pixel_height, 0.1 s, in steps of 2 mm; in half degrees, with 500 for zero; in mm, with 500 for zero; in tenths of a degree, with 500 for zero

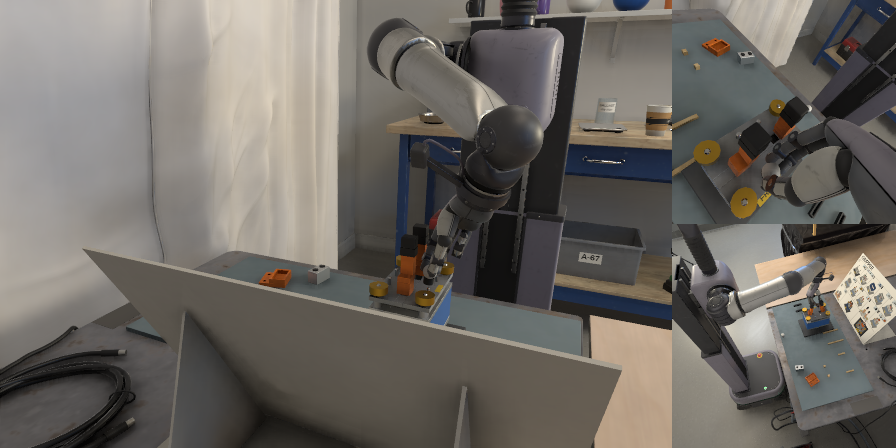R 130 253 599, -38 91 -17, 18 25 95, 9, tips 11 27 105, 21 48 106, 5 49 105, -8 36 47. Base. Camera 1146, 0 31 95, 100 0 0

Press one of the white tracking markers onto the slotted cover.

R431268445496500502491t504512496i497492497m501497499r500501499 B500500500
